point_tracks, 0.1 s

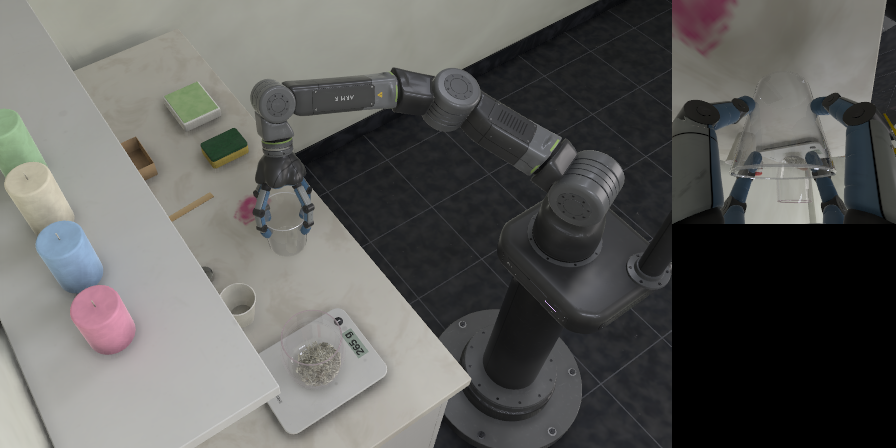R -102 -5 1382, 7 90 42, 76 23 -61, 89, tips 0 -54 146, 51 0 146, 0 51 146, -52 -1 146. Camera 1193, -2 -58 -81
0: (278.8, 165.3, 1.332)
1: (266.0, 214.7, 1.416)
2: (304.5, 226.8, 1.349)
3: (0.000, -0.054, 0.146)
4: (0.051, 0.000, 0.146)
5: (0.000, 0.051, 0.146)
6: (-0.052, -0.001, 0.146)

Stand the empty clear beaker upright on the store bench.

0: (279.0, 166.6, 1.335)
1: (268.7, 216.6, 1.414)
2: (301.8, 227.1, 1.357)
3: (0.000, -0.035, 0.143)
4: (0.023, 0.000, 0.140)
5: (0.000, 0.024, 0.140)
6: (-0.025, 0.000, 0.141)
